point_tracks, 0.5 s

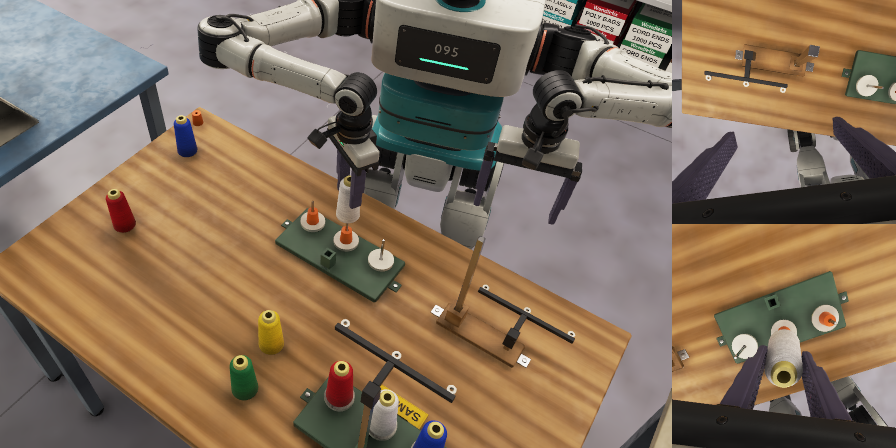R 28 -65 1308, -3 65 76, -45 -69 57, 44. L 336 -33 1164, -3 64 76, -95 -25 17, 128. Base. Camera 1144, 3 -64 -76
0: (351.1, 150.4, 1.216)
1: (355.5, 202.6, 1.290)
2: (341.3, 182.3, 1.326)
10: (532.0, 159.2, 1.072)
11: (475.3, 196.0, 1.177)
12: (554.6, 215.3, 1.151)
base: (0.000, 0.000, 0.000)

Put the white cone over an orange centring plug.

0: (350.7, 157.8, 1.232)
1: (353.3, 206.3, 1.310)
2: (342.7, 191.2, 1.337)
10: (532.1, 159.3, 1.072)
11: (475.3, 196.0, 1.177)
12: (554.6, 215.4, 1.151)
